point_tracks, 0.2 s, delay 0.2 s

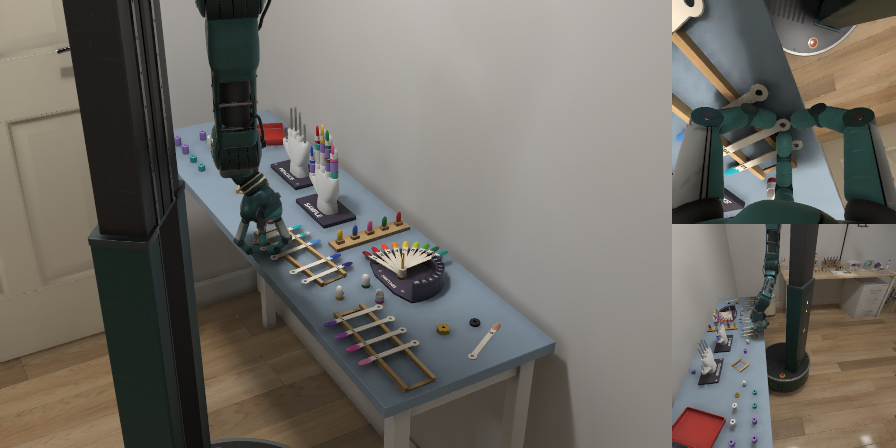R -164 60 2042, 1 86 50, -91 -20 36, 20, tips 0 -19 137, 15 9 136, -16 9 136. Base. Camera 1870, -1 -86 -50
0: (259.8, 203.0, 1.981)
1: (270.0, 251.5, 2.035)
2: (254.5, 247.7, 2.049)
3: (0.000, -0.019, 0.137)
4: (0.015, 0.009, 0.136)
5: (-0.016, 0.009, 0.136)
base: (0.000, 0.000, 0.000)

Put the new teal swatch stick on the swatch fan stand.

0: (259.0, 197.6, 1.976)
1: (269.5, 246.4, 2.029)
2: (253.7, 242.6, 2.043)
3: (0.000, -0.019, 0.136)
4: (0.016, 0.009, 0.136)
